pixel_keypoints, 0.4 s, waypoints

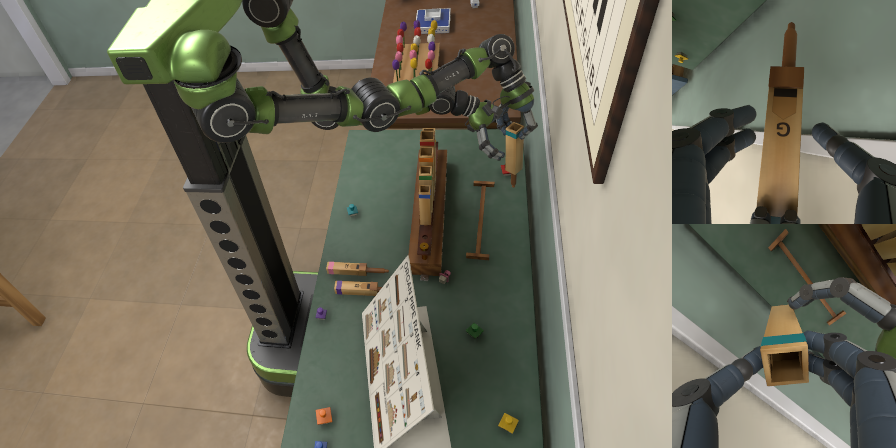R 486 -251 1549, 19 66 73, -65 -48 60, 27, tips 0 -22 144, 12 23 146, -12 23 146. L 486 -215 1619, 57 82 -11, 81 -52 26, 50, tips 0 34 146, 12 -33 147, -12 -33 147. Base. Camera 1481, -14 -64 -76

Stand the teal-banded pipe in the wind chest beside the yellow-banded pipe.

R679307500682364503672357497t500528486i500475491m500476491 L634317501667361502651376502t500499500i500500500m500501500 B500500500
